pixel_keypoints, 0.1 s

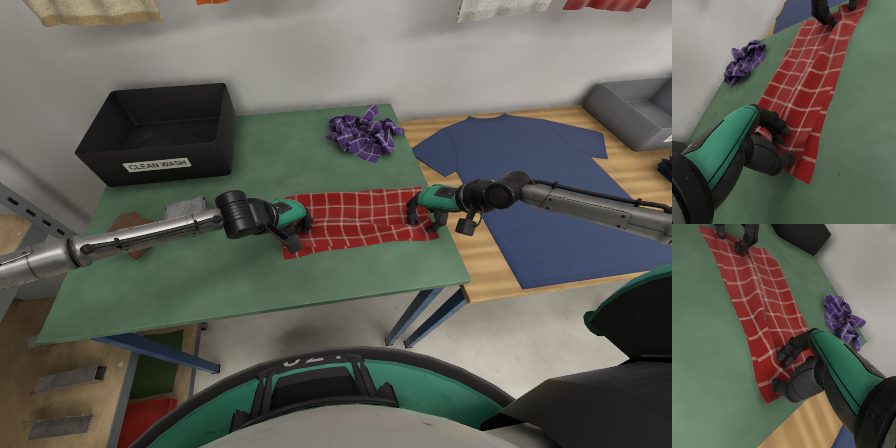R 213 -1 665, -1 56 83, -75 -56 37, 27, tips 15 26 124, 24 69 126, 7 68 125, -10 40 66, -21 39 60. L -94 29 643, -1 56 83, -55 69 -47, 23, tips 15 -31 124, 23 -73 126, 6 -65 125, -9 -41 64, -21 -40 58. Base. Head -9 54. Camera 1423, 0 -57 -83

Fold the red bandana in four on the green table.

R601449492595506491575488496t499496500i500500500m500500500r500500501l500500500 L452469493454523497463507492t500499500i500501500m500500500r500500499l500500500 B500500500
